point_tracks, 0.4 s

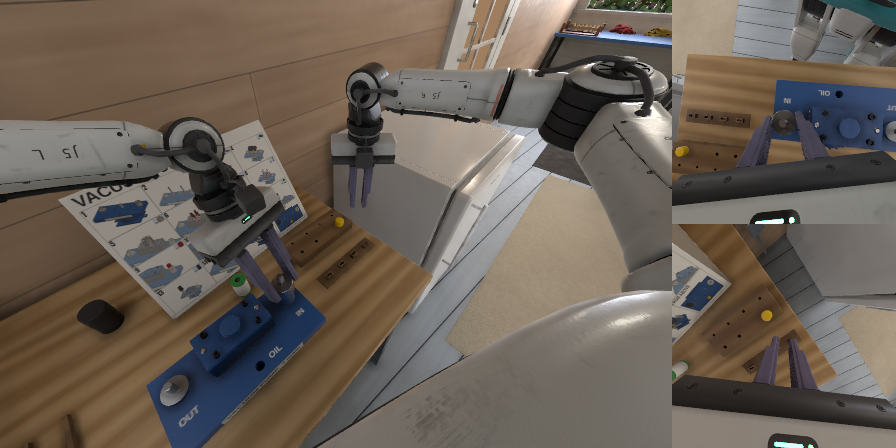R 55 -57 603, 0 70 72, 100 -2 2, 17. L -97 108 436, 30 78 55, -51 62 -60, 39. Base. Camera 1312, 0 -70 -72
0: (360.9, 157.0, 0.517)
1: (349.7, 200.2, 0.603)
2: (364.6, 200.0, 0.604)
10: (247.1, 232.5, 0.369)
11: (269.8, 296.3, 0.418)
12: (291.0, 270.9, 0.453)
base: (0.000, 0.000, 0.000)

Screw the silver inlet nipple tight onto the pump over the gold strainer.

0: (360.8, 157.0, 0.517)
1: (349.6, 200.2, 0.603)
2: (364.6, 200.0, 0.604)
10: (247.8, 232.6, 0.373)
11: (271.6, 293.7, 0.425)
12: (289.2, 272.8, 0.454)
